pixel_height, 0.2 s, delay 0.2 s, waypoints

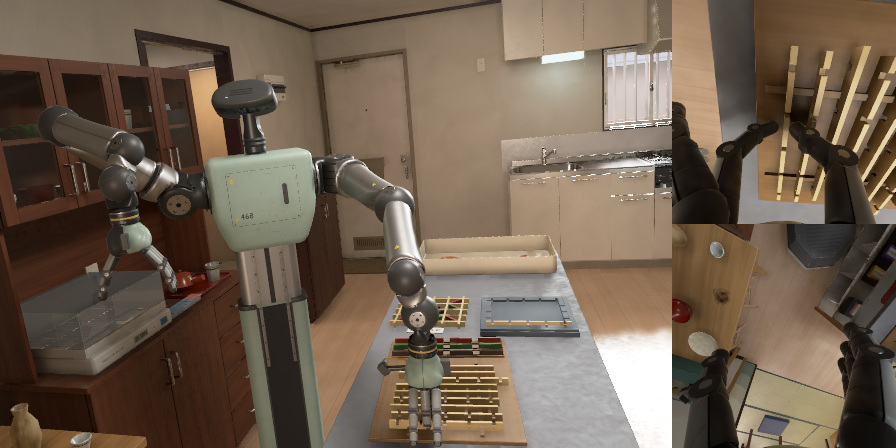R -475 331 1135, 0 100 0, 97 0 23, 126, tips 0 -75 145, 23 74 147, 0 74 147, -23 74 147. L 126 650 1032, 0 100 -2, 20 2 98, 11, tips 0 15 145, 23 -103 129, 0 -14 147, -23 -102 129. Base. Camera 687, -2 20 98, 99 11 0

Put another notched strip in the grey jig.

R138287356 L428418033499501500489t500494500i500501501m500507500r500500500 B500500499
